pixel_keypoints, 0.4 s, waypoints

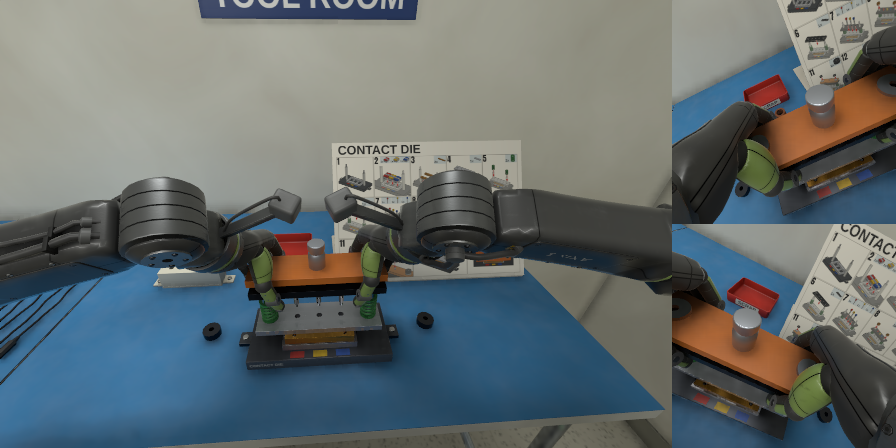R 32 94 443, -28 83 49, -7 -52 85, 36, tips 15 17 124, 21 73 125, 4 62 125, -13 64 121, -27 65 110. L -86 100 437, 29 81 51, 7 51 -86, 35, tips 15 -17 124, 21 -72 125, 3 -61 125, -12 -64 122, -28 -64 109. Base. Camera 424, 0 -86 -51

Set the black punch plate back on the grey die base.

R547495502521603517517577487t501521496i500491498m500495498r500497500l500500500 L409502501443609517444582487t503479496i500509499m500507498r501503499l500500500 B500500500
